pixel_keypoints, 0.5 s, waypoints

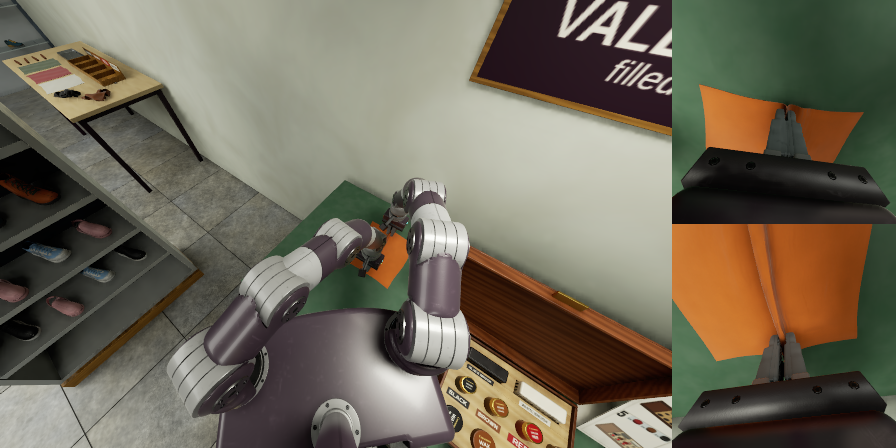R 248 35 1012, 1 56 83, -81 -48 33, 9. L 127 176 915, 1 57 82, -81 -48 34, 2. Base. Head -8 55. Camera 1672, 0 -57 -82

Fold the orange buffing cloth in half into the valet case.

R562476454557503460555500456 L535534448531554451532556456 B500500500
